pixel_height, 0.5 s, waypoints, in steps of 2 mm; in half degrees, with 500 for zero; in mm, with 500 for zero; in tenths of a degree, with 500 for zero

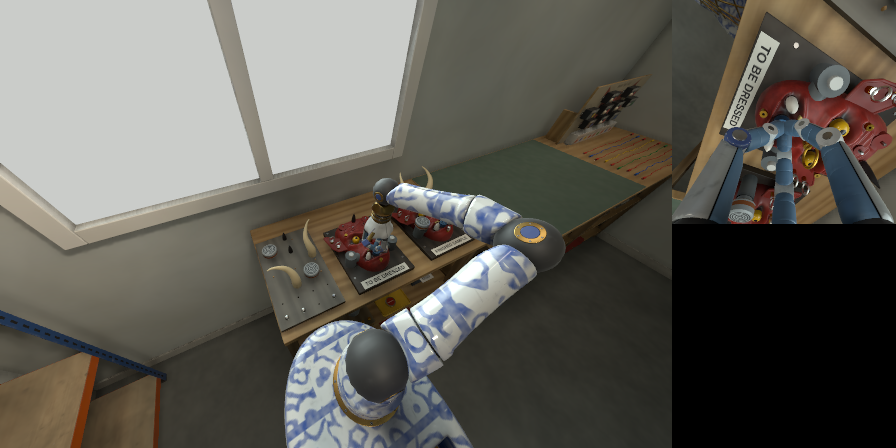R 139 638 497, 0 100 1, -44 -1 90, 0, tips 0 -7 146, 7 4 146, -6 4 146. Base. Camera 1610, 0 72 69, 100 0 0

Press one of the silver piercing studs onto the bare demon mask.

R342277475500500500526t500487500i512507501m488507501 B500500500
